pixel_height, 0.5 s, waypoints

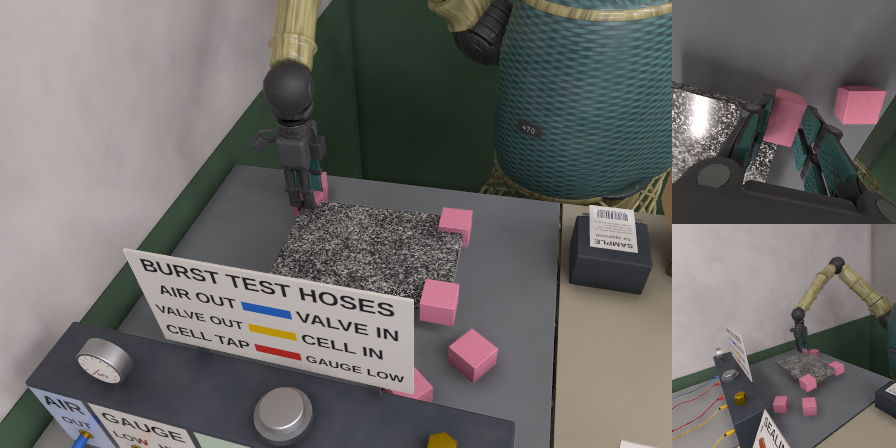R -125 696 871, 0 100 1, 29 -1 96, 34. Base. Camera 806, -6 67 74, 100 9 0

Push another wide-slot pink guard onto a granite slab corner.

R309195108499500500524 B500500500
